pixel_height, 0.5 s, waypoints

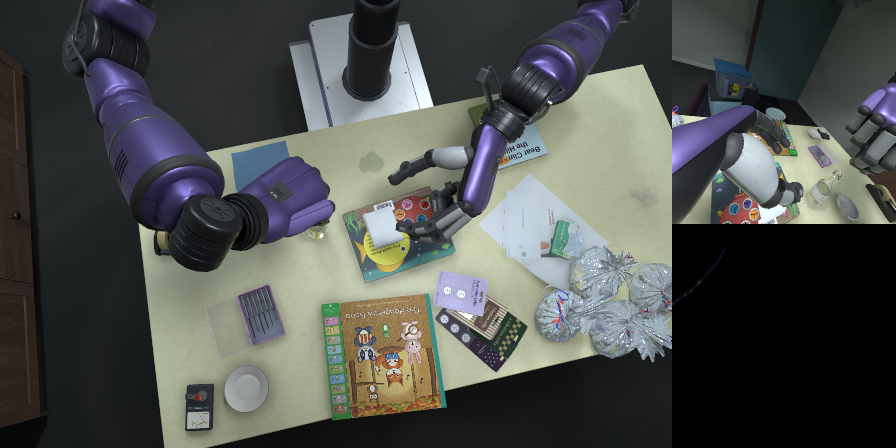R -96 908 264, -1 100 0, 72 1 70, 17, tips 26 58 218, 42 100 219, 11 101 219, -18 73 103, -38 72 94. L 153 934 287, -82 56 -13, -17 -2 99, 85, tips 26 -26 218, 41 -137 219, 11 -138 219, -17 -71 116, -37 -69 104. Camera 1157, 0 97 25, 100 0 0

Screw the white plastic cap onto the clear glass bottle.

R307205244501473499486t501505499i500498500m500497499r500500500l501499501 L367216133498508502501t500500500i500500500m500500500r500500500l501500500
